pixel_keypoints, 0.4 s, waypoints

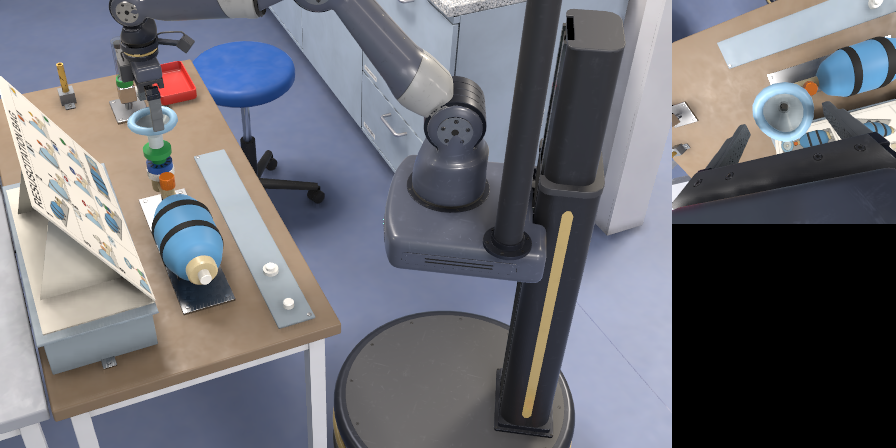R -357 -221 1752, 1 76 65, 38 60 -70, 106. Base. Camera 1214, -1 -76 -65

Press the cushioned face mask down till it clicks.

R307256505309312505324362505 B500500500
